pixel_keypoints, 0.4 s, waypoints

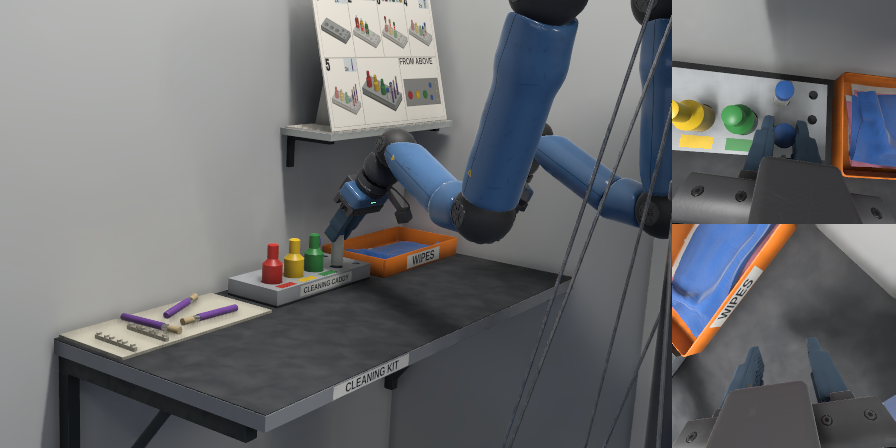R 309 13 2033, -37 82 44, 91 22 36, 50. L 4 16 1921, -48 69 54, 66 -13 74, 23. Base. Camera 517, 5 -98 -21

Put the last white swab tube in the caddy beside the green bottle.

R672436500 L531448500504511496498513504 B500500500
